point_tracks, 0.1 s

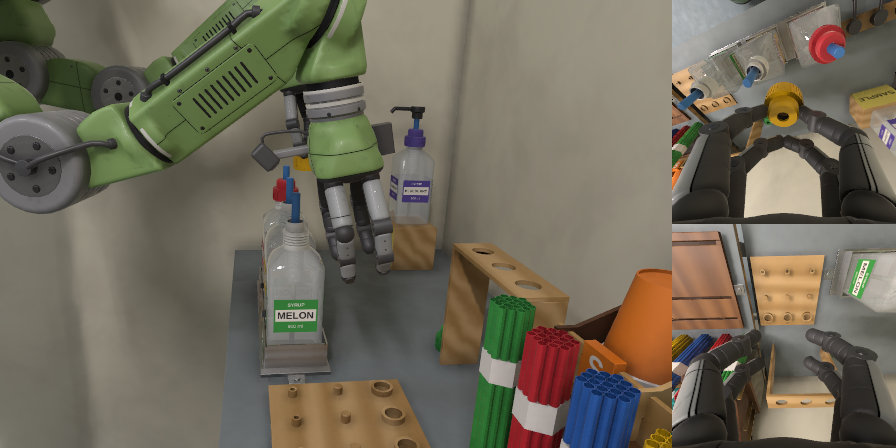R 24 33 554, 15 94 30, -17 -28 95, 49, tips 19 -32 147, 18 32 147, -18 32 146, -18 -32 147. L -31 -131 851, 21 95 22, 20 -26 95, 29, tips 18 21 146, 18 -24 147, -18 -6 141, -18 6 141. Base. Camera 1156, 5 -96 -27
0: (340.6, 144.1, 0.518)
1: (364.4, 264.7, 0.522)
2: (351.2, 243.5, 0.587)
3: (0.019, -0.032, 0.147)
4: (0.018, 0.032, 0.147)
5: (-0.018, 0.032, 0.146)
6: (-0.018, -0.032, 0.147)
10: (300.0, 70.8, 0.825)
11: (319.6, 142.7, 0.875)
12: (312.6, 146.0, 0.828)
13: (0.018, 0.021, 0.146)
14: (0.018, -0.024, 0.147)
15: (-0.018, -0.006, 0.141)
16: (-0.018, 0.006, 0.141)
base: (0.000, 0.000, 0.000)

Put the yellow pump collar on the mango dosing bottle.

0: (340.5, 144.1, 0.518)
1: (364.4, 264.7, 0.522)
2: (351.2, 243.4, 0.587)
10: (286.4, 66.0, 0.788)
11: (305.8, 142.0, 0.830)
12: (300.3, 144.3, 0.797)
13: (0.018, 0.004, 0.140)
14: (0.018, 0.004, 0.136)
15: (-0.018, 0.002, 0.137)
16: (-0.018, -0.002, 0.137)
